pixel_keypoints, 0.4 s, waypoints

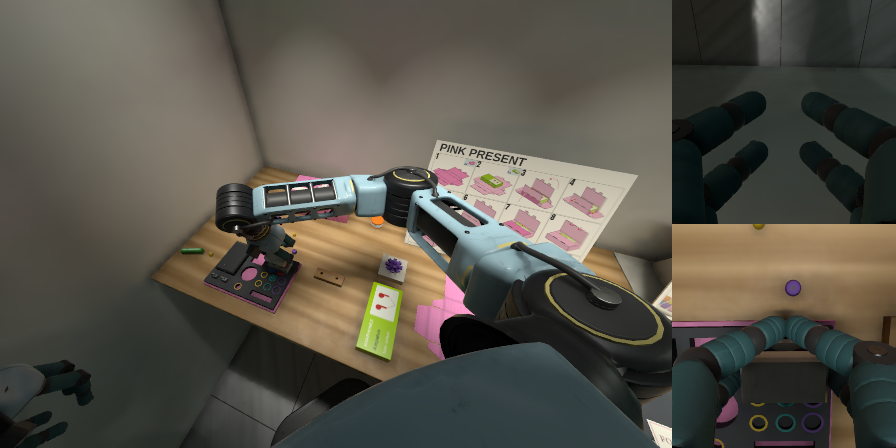R -148 67 587, 11 42 90, 93 27 -24, 0, tips 19 -6 130, 19 8 131, -19 35 131, -19 -35 131. L -426 287 348, 0 66 75, -35 70 -62, 20, tips 19 18 130, 19 -19 131, -19 -19 131, -19 19 131. Base. Head -29 49. Camera 560, 0 -66 -75

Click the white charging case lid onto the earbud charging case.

R425512510t500501500i500497498m500495500r500505500 L138766500210800496243747504i500499500m500500500r500500500 B500500500
